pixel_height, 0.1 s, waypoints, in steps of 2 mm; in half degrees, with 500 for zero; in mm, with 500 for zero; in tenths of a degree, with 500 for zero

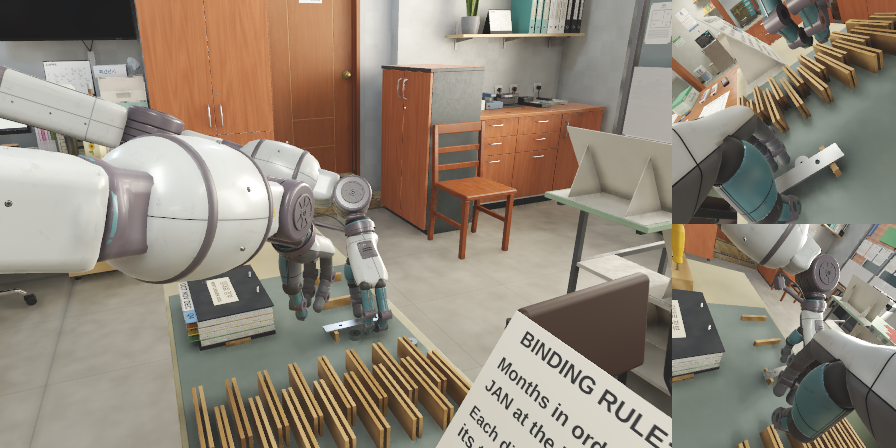R -57 414 733, -4 100 6, 46 -4 89, 14, tips 21 41 153, 33 75 154, 9 75 154. L 50 528 877, 0 100 0, -36 0 93, 44, tips 22 -26 153, 30 -90 155, 6 -90 155. Base. Camera 1351, -1 34 94, 100 2 0

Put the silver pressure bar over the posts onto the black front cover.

R306304468501501499501i500500500m500500499 L364316412500500500490t500496500i500504500m500506500 B499500500
